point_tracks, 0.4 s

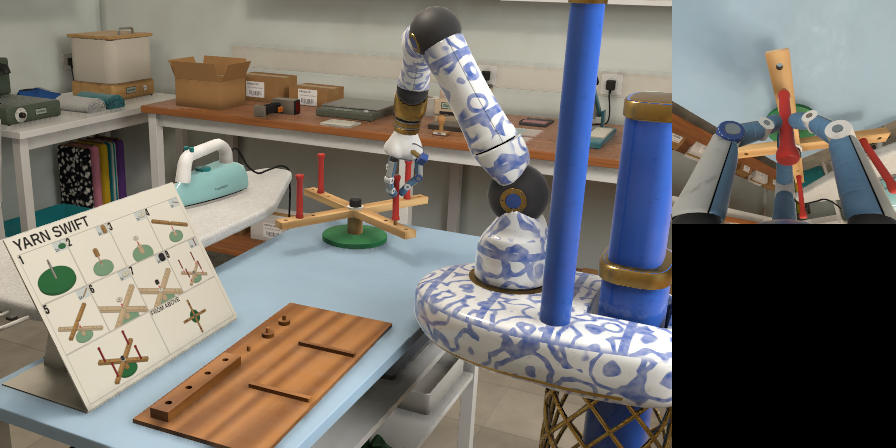R 146 -82 1972, -11 89 44, -99 -14 5, 10, tips 0 -11 145, 13 7 146, -11 7 145. Base. Camera 1465, 2 -95 -30
0: (403.5, 141.7, 1.919)
1: (402.6, 189.6, 1.971)
2: (390.1, 187.9, 1.972)
3: (0.000, -0.011, 0.145)
4: (0.013, 0.007, 0.146)
5: (-0.011, 0.007, 0.145)
base: (0.000, 0.000, 0.000)

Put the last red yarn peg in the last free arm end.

0: (403.2, 147.2, 1.923)
1: (400.2, 194.6, 1.975)
2: (391.9, 193.4, 1.976)
3: (0.000, 0.004, 0.138)
4: (-0.007, -0.004, 0.133)
5: (0.008, -0.002, 0.133)
